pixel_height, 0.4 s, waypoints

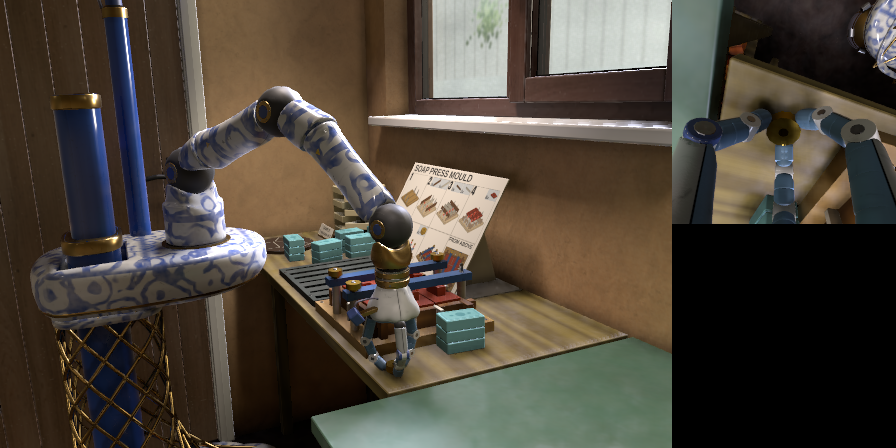R 84 467 954, 0 100 0, -19 0 98, 26, tips 0 -21 146, 18 10 146, -18 11 146. Base. Camera 468, -1 21 98, 100 4 0

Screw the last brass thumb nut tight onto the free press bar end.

R397345028500493500485t500509496i489494494m511493495 B500500500
